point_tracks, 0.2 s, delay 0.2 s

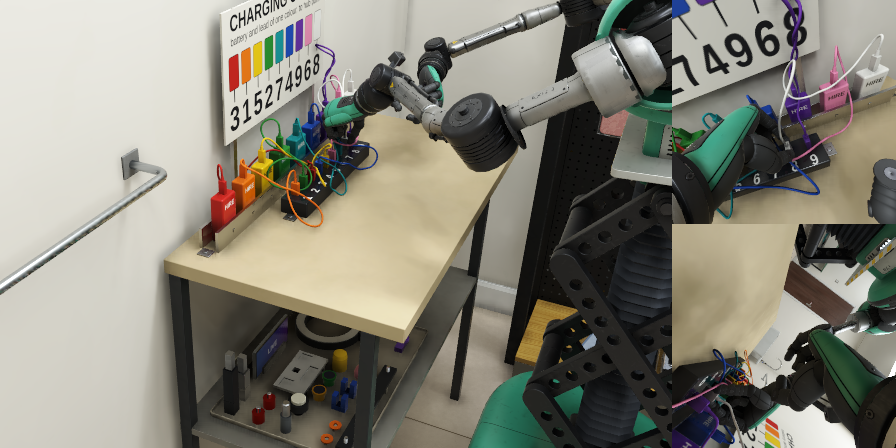R 134 -230 1663, -81 41 -41, 58 55 -59, 13, tips 17 27 107, 17 67 108, 6 43 74, -10 41 66, -21 39 60. L 18 -183 1699, 3 64 77, 93 25 -25, 3, tips 15 -34 124, 16 -58 126, 7 -45 64, -10 -43 57, -22 -41 51. Base. Camera 744, 4 -87 -50
0: (442.6, 92.8, 1.713)
1: (394.1, 109.0, 1.673)
2: (404.2, 116.6, 1.654)
3: (0.017, 0.027, 0.107)
4: (0.017, 0.067, 0.108)
5: (0.006, 0.043, 0.074)
6: (-0.010, 0.041, 0.066)
7: (-0.021, 0.039, 0.060)
10: (341.9, 94.0, 1.607)
11: (348.5, 138.3, 1.696)
12: (338.4, 135.9, 1.702)
13: (0.015, -0.034, 0.124)
14: (0.016, -0.058, 0.126)
15: (0.007, -0.045, 0.064)
16: (-0.010, -0.043, 0.057)
17: (-0.022, -0.041, 0.051)
base: (0.000, 0.000, 0.000)

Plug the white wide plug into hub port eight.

0: (442.5, 93.0, 1.713)
1: (393.9, 109.2, 1.674)
2: (404.2, 116.9, 1.654)
4: (0.018, 0.067, 0.108)
5: (0.007, 0.043, 0.075)
7: (-0.021, 0.039, 0.059)
10: (340.4, 92.1, 1.603)
11: (349.7, 137.1, 1.691)
12: (334.4, 133.5, 1.700)
13: (0.015, -0.026, 0.124)
14: (0.015, -0.067, 0.125)
15: (0.006, -0.045, 0.071)
16: (-0.010, -0.040, 0.068)
17: (-0.021, -0.039, 0.059)
